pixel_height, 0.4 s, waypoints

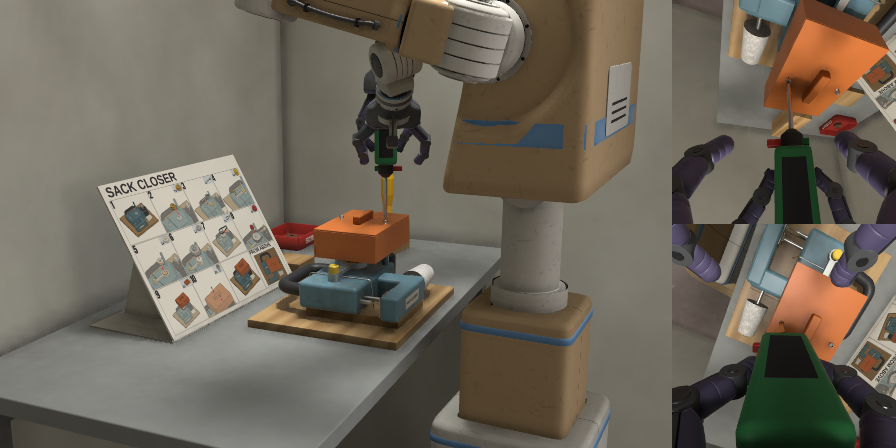R 94 210 1554, -3 100 0, -100 -3 4, 34, tips 0 -25 145, 0 26 146. L 99 224 1479, 2 76 64, -100 0 4, 80, tips 0 48 146, 0 -48 147. Base. Camera 512, 0 23 97, 100 0 0

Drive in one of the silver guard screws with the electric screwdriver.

R386147296500500500485t500542476i500442456 L390157288500500500499t500500500i500500500 B500500500
